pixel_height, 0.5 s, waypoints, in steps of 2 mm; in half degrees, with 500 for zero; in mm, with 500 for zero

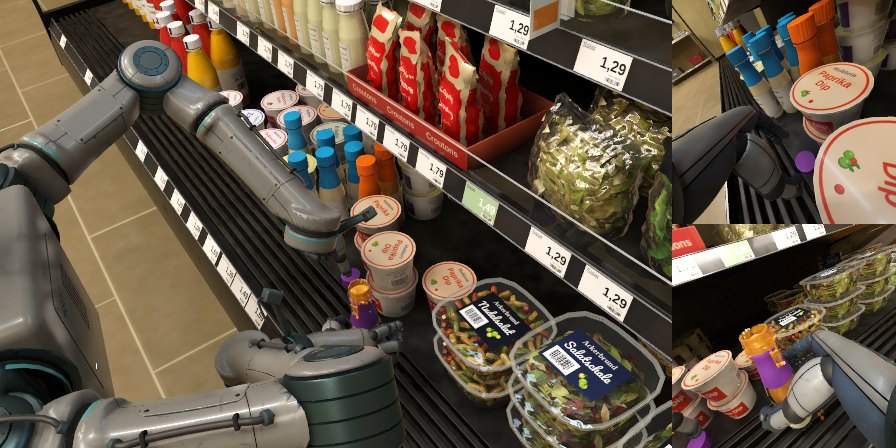R -57 769 667, 26 54 80, 95 -1 -31, 76, tips 15 2 122, 21 93 122, 4 94 123, -13 94 119, -28 93 103. L -107 805 863, 21 97 8, 37 0 -93, 55, tips 15 -13 122, 24 -83 123, 7 -83 123, -8 -31 78, -18 -32 71. Camera 1151, -9 64 76, 99 14 0

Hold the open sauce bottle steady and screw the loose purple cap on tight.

R375318185533498490499t500500500i500500500m500500500r500500500l500500500 L349274150500500500500t499500501i500500500m500500500r500500500l500500500
